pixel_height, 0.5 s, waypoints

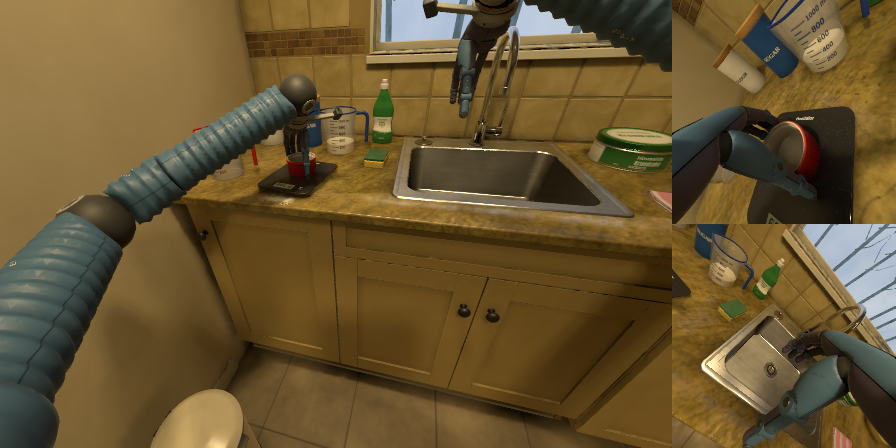R 246 127 601, 0 100 0, 26 0 97, 116, tips 15 -27 139, 23 111 142, 6 111 142, -11 111 137. L -114 320 793, 0 100 1, 36 1 -93, 91, tips 15 6 145, 23 -100 143, 5 -99 143, -11 -94 138. Camera 362, -2 56 83, 100 4 0

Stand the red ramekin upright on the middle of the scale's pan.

R459103235 L301155071500500500507t500504498i500495500m500495500r500494500
